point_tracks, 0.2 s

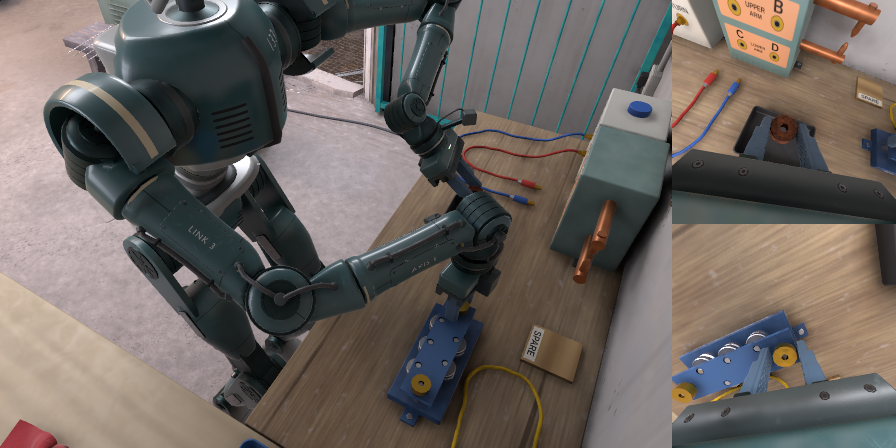R 209 138 843, 2 70 72, 66 -55 52, 36. L 267 -65 972, 68 65 33, -35 69 -64, 35. Base. Camera 768, -2 -70 -72
0: (470.4, 258.6, 0.757)
1: (449.3, 314.9, 0.828)
2: (466.8, 293.9, 0.857)
10: (433.9, 146.5, 0.932)
11: (468.9, 198.9, 0.955)
12: (473.7, 180.8, 0.990)
base: (0.000, 0.000, 0.000)

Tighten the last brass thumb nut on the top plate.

0: (470.4, 258.8, 0.757)
1: (458.0, 318.1, 0.824)
2: (458.4, 290.9, 0.862)
10: (433.8, 146.5, 0.932)
11: (470.5, 192.9, 0.966)
12: (472.2, 186.3, 0.979)
